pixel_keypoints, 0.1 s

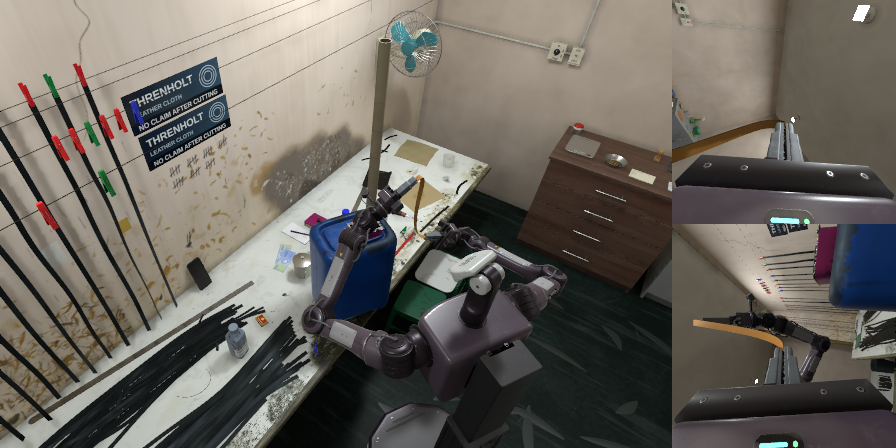R 353 48 1673, -85 -2 -53, -39 70 60, 2. L 255 -141 1430, 76 -65 -5, -35 -34 -87, 2. Base. Camera 1706, 1 -72 -69

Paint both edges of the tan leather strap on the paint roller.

R610522499592516496590519491 L557458491586424493587427487
